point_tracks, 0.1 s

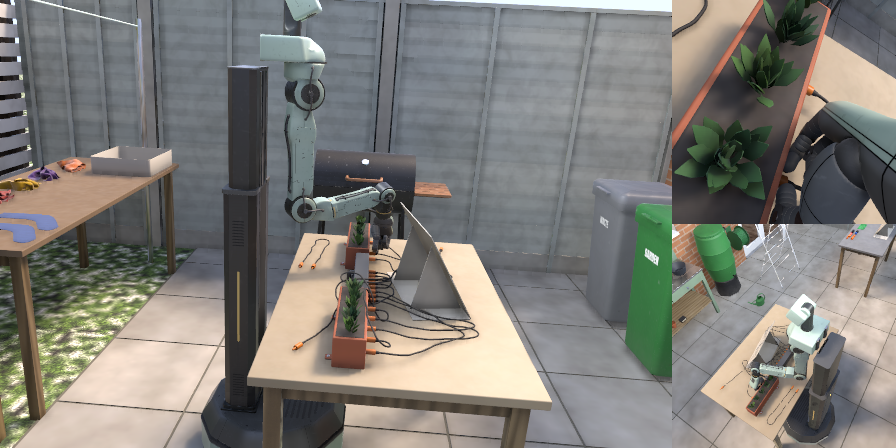R 156 121 2243, -18 98 -11, 23 15 96, 6, tips 18 38 127, 24 72 131, 8 54 76, -13 52 68. Base. Camera 803, 5 -95 -30
0: (378.8, 223.9, 2.256)
1: (373.1, 252.7, 2.230)
2: (374.2, 253.3, 2.255)
3: (0.018, 0.038, 0.127)
4: (0.024, 0.072, 0.131)
5: (0.008, 0.054, 0.076)
6: (-0.013, 0.052, 0.068)
base: (0.000, 0.000, 0.000)

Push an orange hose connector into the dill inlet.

0: (380.1, 218.2, 2.259)
1: (374.2, 246.8, 2.230)
2: (375.6, 247.7, 2.263)
3: (0.021, 0.033, 0.128)
4: (0.023, 0.079, 0.130)
5: (0.008, 0.053, 0.084)
6: (-0.013, 0.049, 0.076)
